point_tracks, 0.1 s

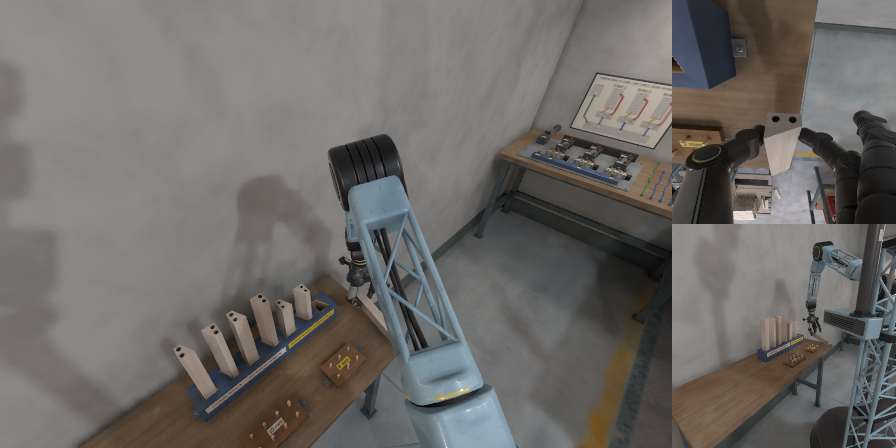R 104 275 1133, 11 84 53, 72 -44 54, 37, tips 0 -32 176, 30 98 175, 0 28 178, -30 100 173. Base. Camera 1021, 0 -77 -64
0: (361.0, 273.2, 1.068)
1: (357.8, 302.1, 1.117)
2: (368.2, 293.2, 1.148)
3: (0.000, -0.032, 0.176)
4: (0.030, 0.098, 0.175)
5: (0.000, 0.028, 0.178)
6: (-0.030, 0.100, 0.173)
base: (0.000, 0.000, 0.000)

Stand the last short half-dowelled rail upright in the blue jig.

0: (369.8, 273.3, 1.030)
1: (362.7, 298.9, 1.094)
2: (370.5, 292.2, 1.118)
3: (0.000, -0.020, 0.173)
4: (0.030, 0.095, 0.176)
5: (0.000, 0.010, 0.172)
6: (-0.030, 0.095, 0.176)
